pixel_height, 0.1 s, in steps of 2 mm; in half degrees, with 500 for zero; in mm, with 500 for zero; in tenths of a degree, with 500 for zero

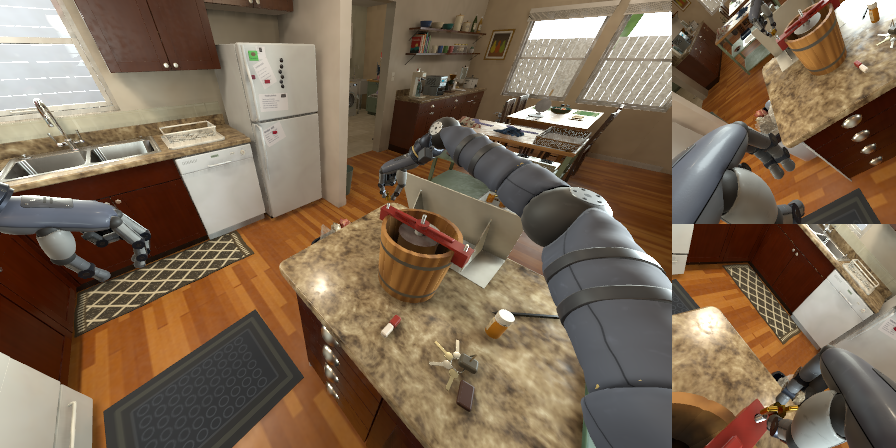R 164 351 605, -1 100 0, -88 -1 48, 4, tips 15 34 124, 15 60 126, 7 45 63, -10 43 56, -22 41 51. L -343 269 242, 0 100 0, -70 0 -71, 30, tips 15 -24 124, 24 -69 125, 6 -69 125, -10 -40 66, -21 -39 59. Base. Camera 1513, 0 61 79, 100 0 0

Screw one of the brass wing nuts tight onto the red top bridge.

R388196579501500500496t501514496i502486496m500500501r500500500l500500500 L119264622500500500499t500499500m499500499r500500500l500500500 B500500500
